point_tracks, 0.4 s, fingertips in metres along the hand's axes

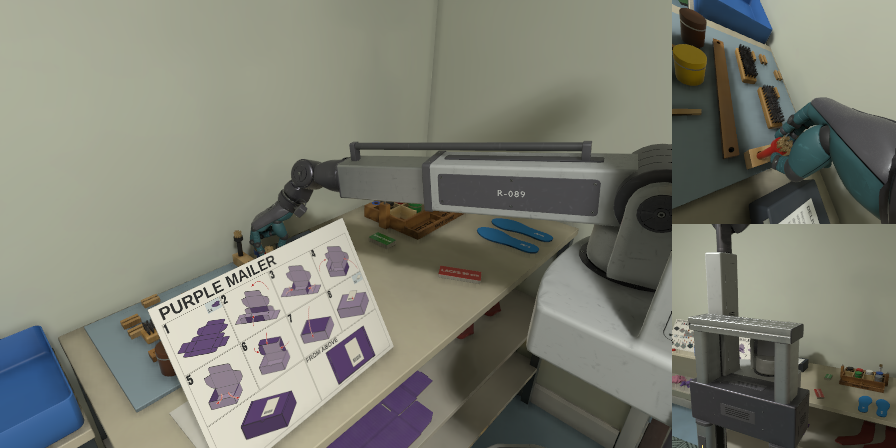R -167 71 1091, 3 89 46, -100 1 4, 19, tips 15 30 121, 24 64 123, 6 63 122, -8 30 72, -17 30 63. Base. Camera 675, -2 -89 -46
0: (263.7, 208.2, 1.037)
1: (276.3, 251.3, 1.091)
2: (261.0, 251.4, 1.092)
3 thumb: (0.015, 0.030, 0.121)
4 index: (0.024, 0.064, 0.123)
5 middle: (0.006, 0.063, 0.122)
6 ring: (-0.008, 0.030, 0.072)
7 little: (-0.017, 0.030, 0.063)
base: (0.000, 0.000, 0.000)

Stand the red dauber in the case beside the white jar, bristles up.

0: (268.4, 179.8, 1.024)
1: (277.8, 225.0, 1.078)
2: (268.5, 224.9, 1.080)
3 thumb: (0.016, 0.044, 0.117)
4 index: (0.023, 0.056, 0.121)
5 middle: (0.006, 0.057, 0.120)
6 ring: (-0.008, 0.028, 0.066)
7 little: (-0.016, 0.030, 0.059)
